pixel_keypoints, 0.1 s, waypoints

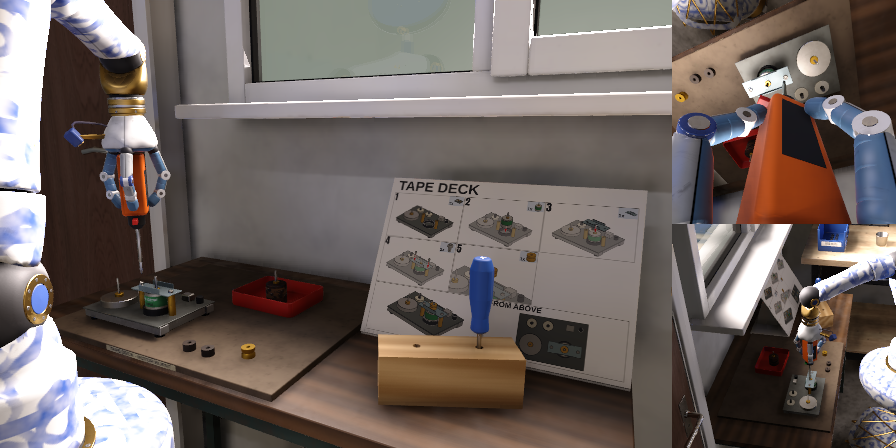R -356 -41 894, 1 98 21, -19 -20 96, 40, tips 0 -25 145, 29 13 146, -23 14 145. Base. Camera 377, -1 -98 -20

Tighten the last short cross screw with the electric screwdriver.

R294372503298477511303470495t500522490i468485484m528485483 B500500500
